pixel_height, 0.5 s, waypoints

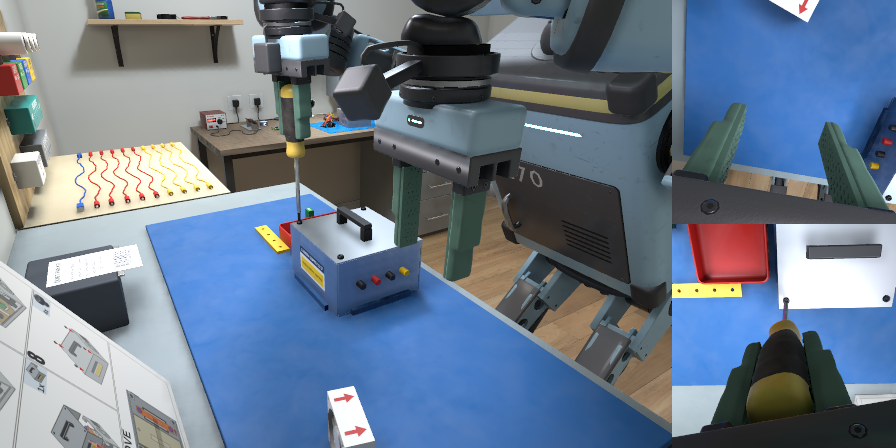R -60 120 615, 2 100 2, 65 1 -76, 29. L 77 163 321, 0 100 1, -48 -1 88, 55. Base. Camera 365, 0 40 92, 100 1 0

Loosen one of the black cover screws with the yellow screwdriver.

R293124248500618500471 L430245202500499500500 B500500500
